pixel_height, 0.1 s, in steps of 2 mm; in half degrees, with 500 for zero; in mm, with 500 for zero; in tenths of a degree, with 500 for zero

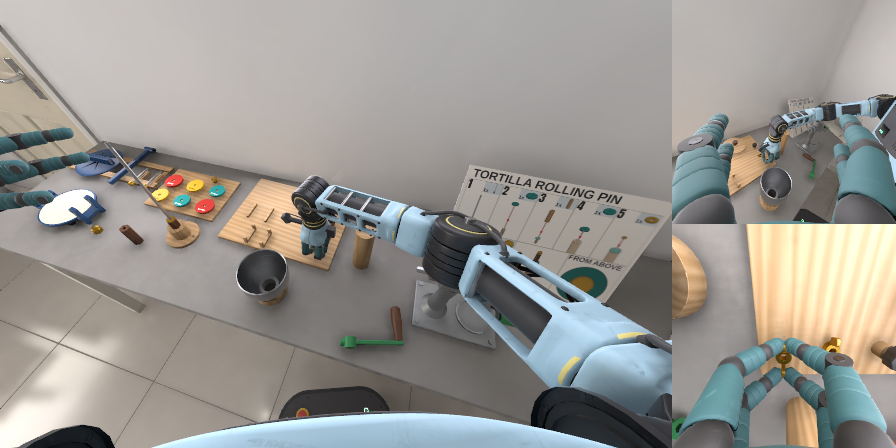R -51 615 377, 0 100 0, 32 0 95, 0, tips 19 -7 131, 19 8 131, -19 6 131, -19 -9 130. L -368 211 261, 91 7 40, 40 -26 -88, 112, tips 19 66 131, 19 -66 131, -19 -66 131, -19 66 131. Base. Camera 1441, 0 79 61, 100 0 0

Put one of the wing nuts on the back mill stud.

R317241434500513502500t500515492i500477487m500479488r500521489 L050161615500500500500 B500500500
